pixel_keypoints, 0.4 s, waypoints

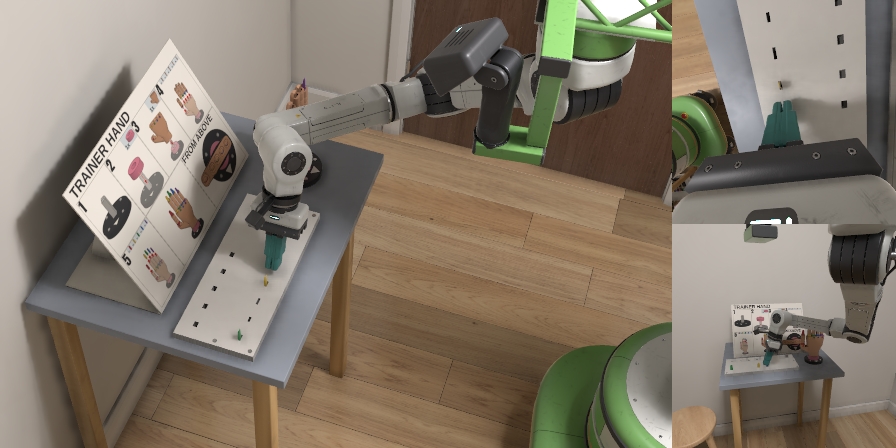R -114 67 2043, -12 84 53, -95 -26 19, 1. Base. Camera 1641, 3 -65 -76

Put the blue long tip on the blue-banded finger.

R444449489441535489433532489 B500500500
